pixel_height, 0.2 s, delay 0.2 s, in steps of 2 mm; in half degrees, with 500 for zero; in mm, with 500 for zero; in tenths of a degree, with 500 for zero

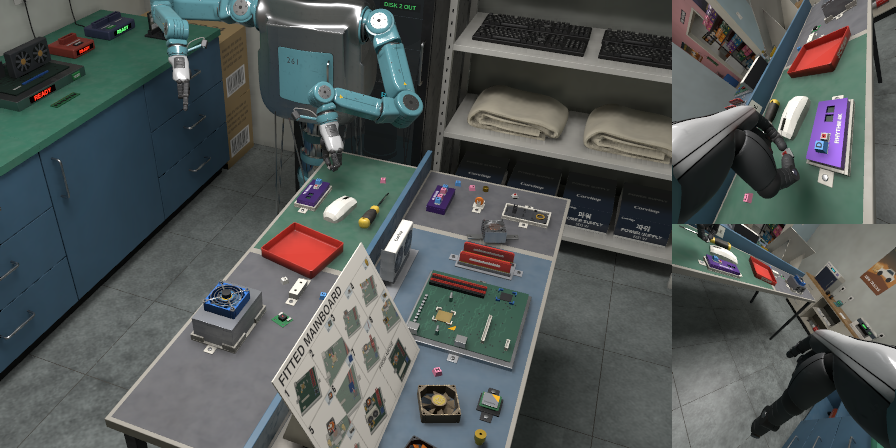R -475 975 2065, 0 100 0, 11 0 -99, 72, tips 15 -12 123, 15 106 124, 6 44 74. L -3 1074 1804, 1 100 0, -44 0 90, 2, tips 18 -33 107, 18 -57 108, 7 -44 63. Base. Camera 1987, 1 58 82, 100 -1 0

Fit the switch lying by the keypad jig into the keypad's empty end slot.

R185099506500500500501t500501500i500500500m500500500 L318176455500452500498t500495497i501507497m500500500 B500500500
